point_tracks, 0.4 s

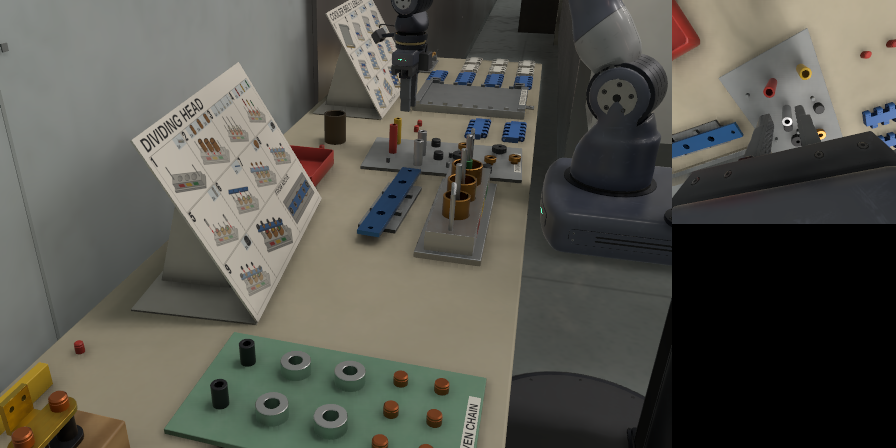R 159 -265 1457, 1 90 44, 39 -41 82, 32. Base. Camera 551, -1 -89 -46
0: (409.4, 46.9, 1.404)
1: (403.7, 105.4, 1.436)
2: (410.9, 99.1, 1.479)
base: (0.000, 0.000, 0.000)

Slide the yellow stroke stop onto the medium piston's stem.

0: (398.5, 51.0, 1.459)
1: (392.7, 107.2, 1.492)
2: (401.2, 101.0, 1.534)
